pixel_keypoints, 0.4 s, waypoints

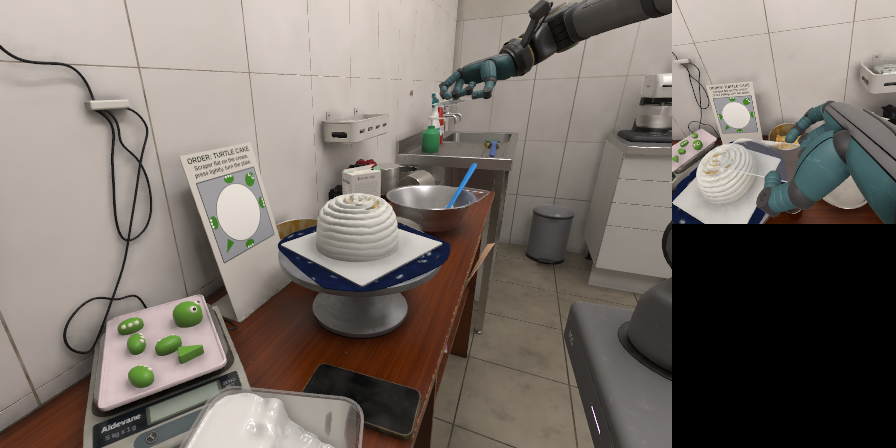R 219 -221 616, -51 80 -31, -71 -19 67, 23, tips 13 15 91, 14 64 92, 5 38 53. Base. Camera 1182, -3 -93 -35

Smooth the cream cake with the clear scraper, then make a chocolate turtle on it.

R646247501629313510614314493t500505499i501495499m500500500 B589482598
